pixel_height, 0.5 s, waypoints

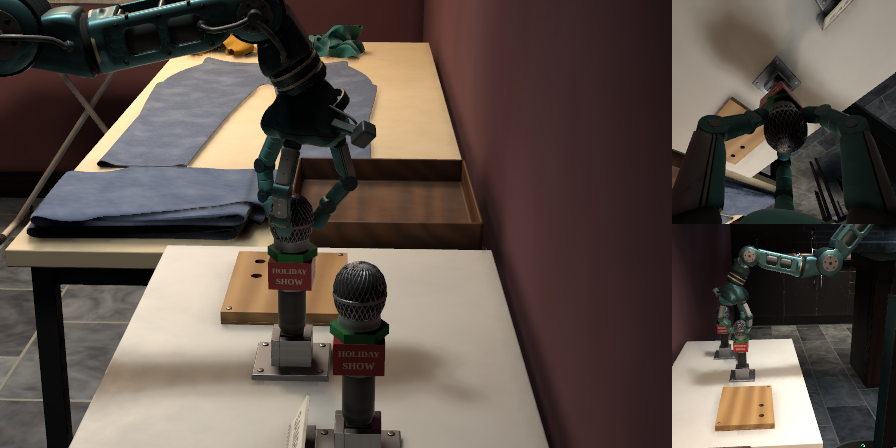R -46 417 1212, -12 99 -3, -96 -13 -24, 44, tips 0 -28 152, 27 15 152, -27 16 152. Base. Camera 605, 0 33 94, 100 -1 0

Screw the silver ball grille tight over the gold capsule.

R292208196500504500502t500498500i502500500m499500500 B500500500
